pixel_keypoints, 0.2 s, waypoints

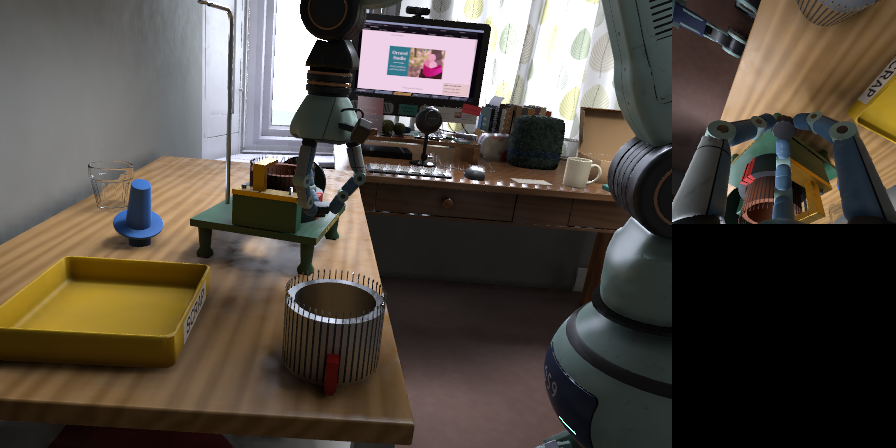R -23 -30 717, -8 95 30, -100 -8 -2, 25, tips 0 -20 146, 18 11 146, -18 9 146. Base. Camera 320, 8 -95 -30

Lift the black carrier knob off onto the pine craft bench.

R508436474511564474489561475t500508497i488493494m512494495 B500500500
